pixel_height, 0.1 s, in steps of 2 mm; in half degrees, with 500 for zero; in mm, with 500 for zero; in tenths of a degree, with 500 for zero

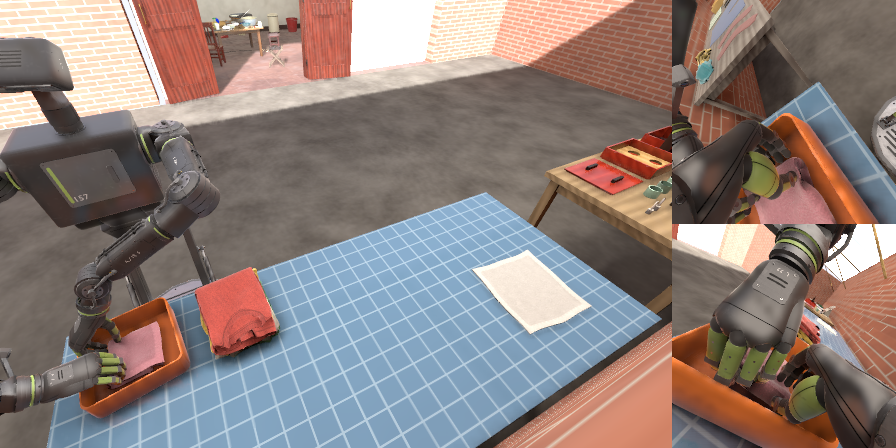R -552 780 307, 20 95 26, 79 -31 53, 21, tips 15 28 125, 21 64 125, 4 64 126, -12 64 122, -28 65 109. L -596 779 380, 22 98 2, 81 -19 56, 20, tips 15 -29 124, 20 -64 125, 4 -64 125, -12 -63 122, -27 -65 109. Base. Camera 1607, 0 68 74, 100 0 0

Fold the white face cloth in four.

R108371416500500500498t501502500i500500500m500500500r500500500l500500500 L106342417500500500498t500499500i501501500m500500500r500500500l500500500 B500500500
